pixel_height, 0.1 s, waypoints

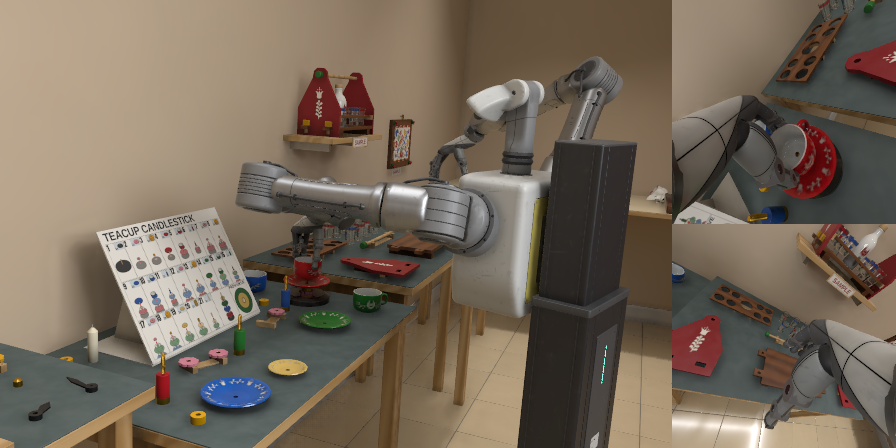R 365 239 2115, 0 100 0, -76 0 65, 104, tips 9 -10 133, 25 112 135, 7 113 135, -11 113 131. L -55 457 1845, 0 100 0, 54 0 -84, 71, tips 12 -10 134, 26 -98 138, 8 -96 135, -12 -46 60. Base. Camera 570, 1 19 98, 100 -5 0

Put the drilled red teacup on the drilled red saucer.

R448178331500500500500 L307263105500500500486t497480498i499501500m500518497r500500500 B500500500
